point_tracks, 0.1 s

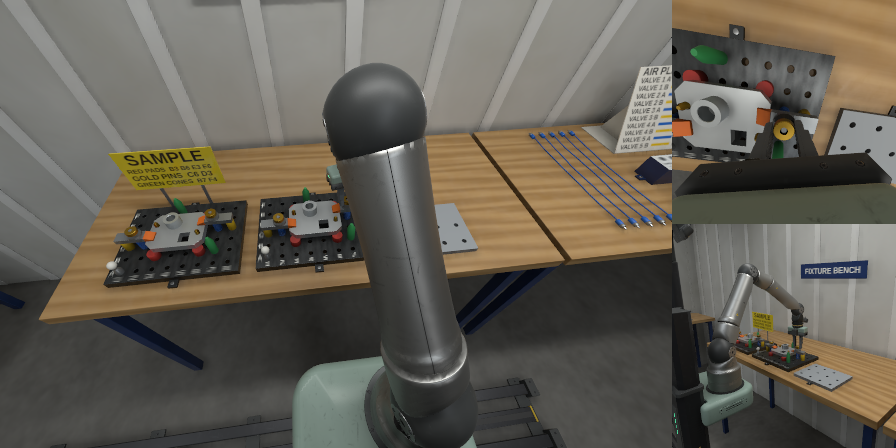R 34 -71 785, 0 62 78, 94 -27 22, 29. Base. Camera 665, 0 -63 -78
0: (348.3, 165.9, 0.692)
1: (338.7, 200.6, 0.780)
2: (354.3, 196.3, 0.791)
base: (0.000, 0.000, 0.000)

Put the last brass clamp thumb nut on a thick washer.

0: (348.3, 165.8, 0.692)
1: (337.2, 201.1, 0.779)
2: (355.8, 195.8, 0.792)
